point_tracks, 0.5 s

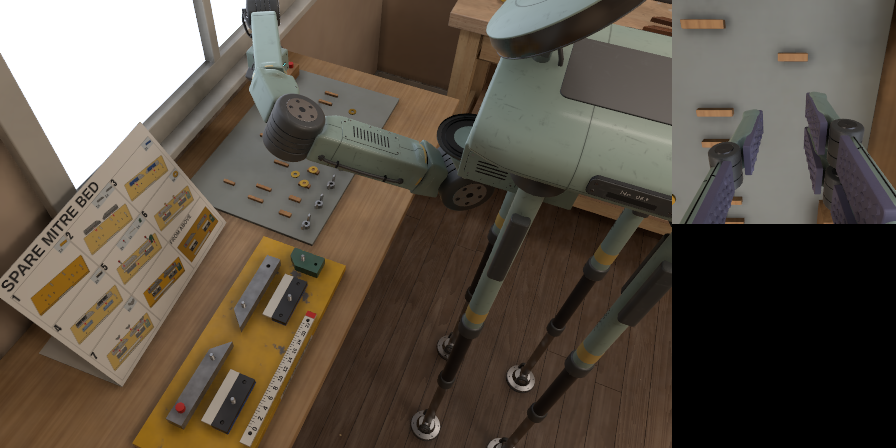R -162 -311 1381, -1 62 78, -91 -34 25, 30. Base. Camera 1007, 1 -61 -79
0: (267.0, 59.3, 1.287)
1: (279.6, 102.7, 1.375)
2: (262.3, 97.1, 1.388)
base: (0.000, 0.000, 0.000)

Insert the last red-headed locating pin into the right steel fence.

0: (278.0, 29.5, 1.363)
1: (289.4, 72.2, 1.451)
2: (272.9, 67.2, 1.464)
